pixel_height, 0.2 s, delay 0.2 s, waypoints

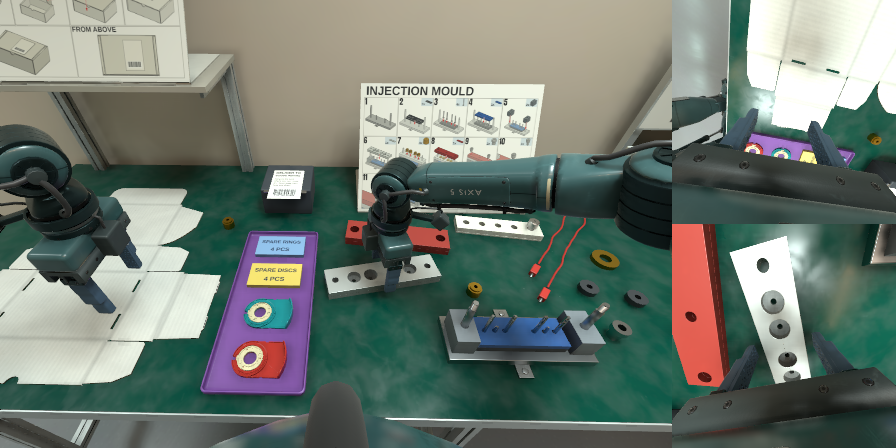R 94 493 400, 1 100 0, 19 0 -98, 76. L -323 385 286, -1 100 0, 2 0 100, 70. Base. Head 0 43. Camera 526, 0 68 73, 100 0 0

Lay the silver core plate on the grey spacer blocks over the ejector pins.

R382273016500500500500 L118282141500500499500 B500500500
